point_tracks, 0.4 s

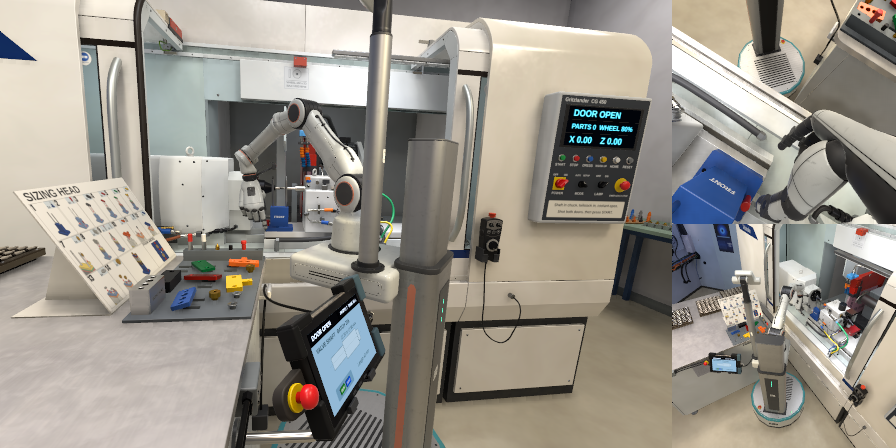R -350 -31 1545, 1 62 78, 13 77 -62, 62, tips 29 7 177, 33 118 183, 9 62 105, -14 57 94, -30 55 85. Base. Camera 1273, 4 -98 -20
0: (256.3, 199.3, 1.451)
1: (261.5, 210.0, 1.571)
2: (261.4, 223.1, 1.520)
3: (0.029, 0.007, 0.177)
4: (0.033, 0.118, 0.183)
5: (0.009, 0.062, 0.105)
6: (-0.014, 0.057, 0.094)
7: (-0.030, 0.055, 0.085)
base: (0.000, 0.000, 0.000)

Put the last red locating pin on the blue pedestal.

0: (253.7, 198.1, 1.400)
1: (259.8, 210.8, 1.514)
2: (259.1, 222.1, 1.470)
3: (0.030, 0.008, 0.177)
4: (0.032, 0.094, 0.182)
5: (0.009, 0.061, 0.105)
7: (-0.030, 0.055, 0.084)
